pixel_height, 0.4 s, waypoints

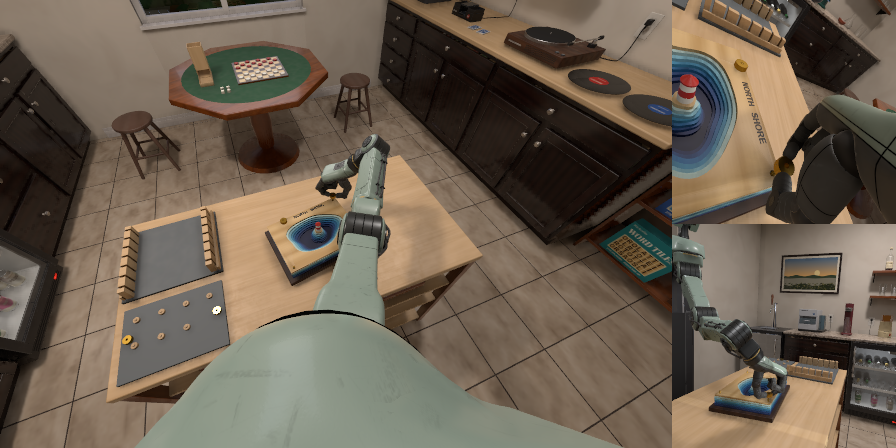R -13 717 659, -5 100 1, -98 -5 21, 9, tips 22 36 128, 24 74 130, 8 54 76, -14 52 68. Base. Camera 796, 0 81 59, 100 0 0

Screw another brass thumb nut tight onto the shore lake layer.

R332197070500500500491t501506498i501493497m500499500r500500500 B500500500
